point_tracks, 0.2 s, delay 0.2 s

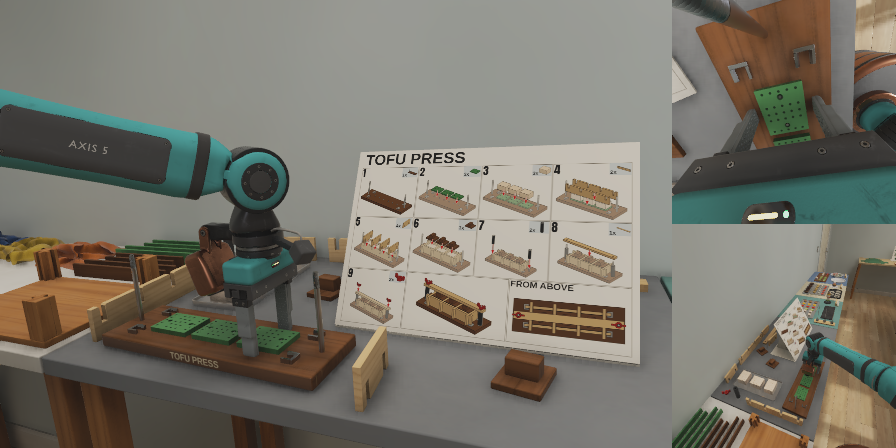R -96 157 711, 7 97 21, -45 22 -86, 76. Base. Camera 1185, -7 -97 -22
0: (258.9, 252.2, 0.685)
1: (285.5, 319.9, 0.752)
2: (247.2, 347.6, 0.669)
base: (0.000, 0.000, 0.000)

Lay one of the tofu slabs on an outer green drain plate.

0: (253.8, 234.7, 0.700)
1: (283.2, 303.2, 0.764)
2: (238.7, 326.9, 0.687)
